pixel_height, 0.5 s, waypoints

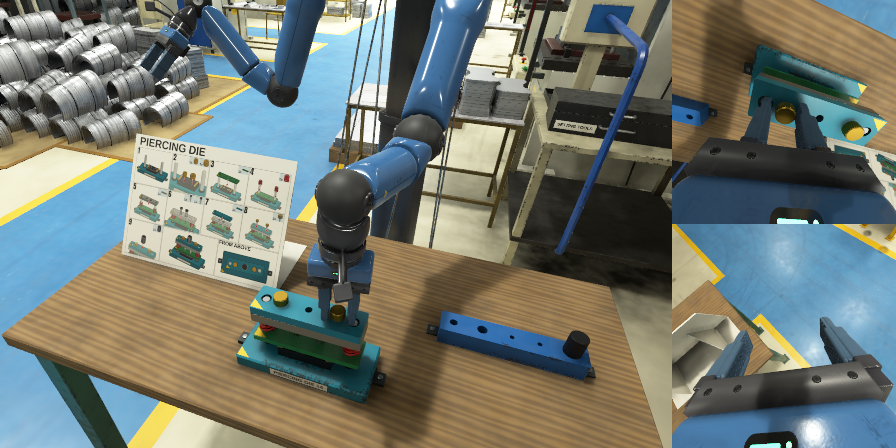R -507 297 1160, -58 69 -43, -60 0 80, 94. L 18 498 457, 0 100 0, -98 0 18, 35. Base. Camera 650, 1 57 82, 100 -3 0

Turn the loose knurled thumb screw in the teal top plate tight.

R151068353 L337311151500437500500 B500500500
